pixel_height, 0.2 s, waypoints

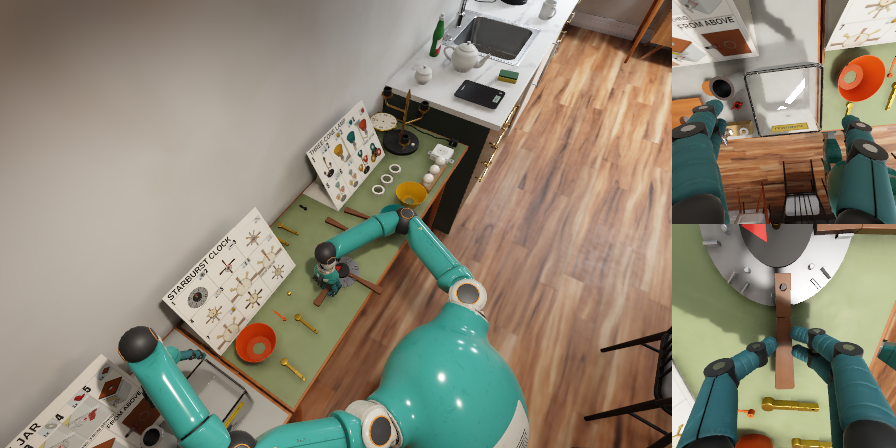R -34 1263 663, 0 100 0, 85 0 -52, 13, tips 0 -16 145, 12 15 146, -12 15 147. L -402 1006 278, 0 100 0, 68 0 73, 126, tips 0 75 145, 12 -74 147, -12 -74 147. Base. Camera 1298, 0 80 60, 100 0 0

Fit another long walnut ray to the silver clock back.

R326287033500497500487t500510496i500494498m500492497 L176376291 B500500500
